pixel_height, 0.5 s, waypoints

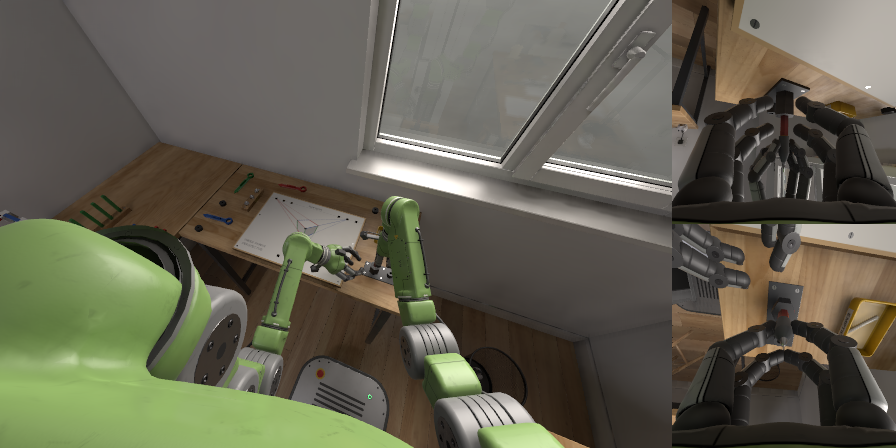R 161 704 367, 0 100 0, 20 0 98, 11, tips 19 -14 145, 18 14 146, -18 4 142, -18 -5 142. L 68 734 357, 70 71 12, -17 0 99, 24, tips 18 20 147, 18 -20 147, -18 -20 147, -18 20 147. Base. Camera 809, 0 81 59, 100 0 0

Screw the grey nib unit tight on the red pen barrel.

R382257106500482500507t500496500i500504500m500504501r500497501 L354265075500500500501t500500500i500500500m500500500r500499500
